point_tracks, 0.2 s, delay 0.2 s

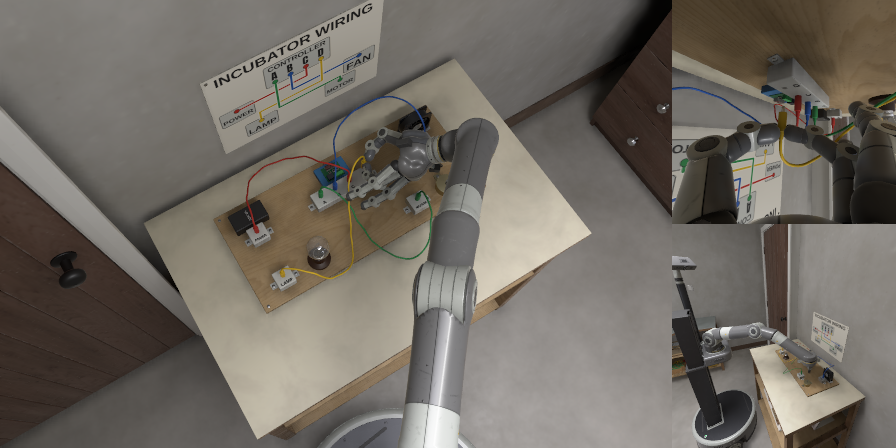R 69 -143 1498, -82 10 57, -11 94 -33, 4, tips 0 -17 158, 30 93 176, 0 10 161, -30 94 177. Base. Camera 1453, 0 -35 -94
0: (409.1, 154.0, 1.430)
1: (364.6, 157.8, 1.502)
2: (363.6, 167.0, 1.494)
3: (0.000, -0.017, 0.158)
4: (0.030, 0.093, 0.176)
5: (0.000, 0.010, 0.161)
6: (-0.030, 0.094, 0.177)
base: (0.000, 0.000, 0.000)

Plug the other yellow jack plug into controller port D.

0: (408.5, 158.0, 1.445)
1: (364.6, 162.0, 1.517)
2: (363.8, 169.7, 1.511)
3: (0.000, -0.008, 0.153)
5: (0.000, -0.003, 0.153)
